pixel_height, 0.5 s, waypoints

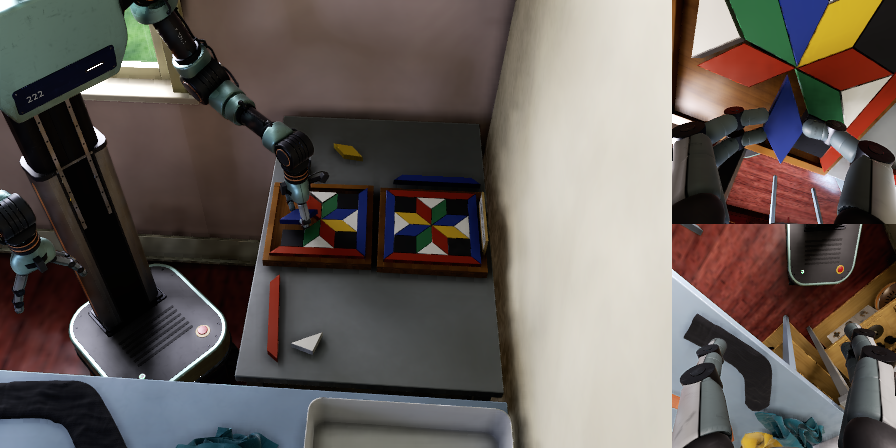R -638 1234 894, 0 100 1, 72 -1 70, 126, tips 0 -75 146, 12 74 147, -12 74 147. L -107 1347 1198, 1 100 0, 34 0 -94, 34, tips 0 27 130, 12 -23 130, -12 -25 130. Base. Camera 1402, -1 75 66, 100 1 0

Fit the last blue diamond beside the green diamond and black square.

R052284170500500501500 L301215052500500501485t500497499i500502500m500505498 B499494497
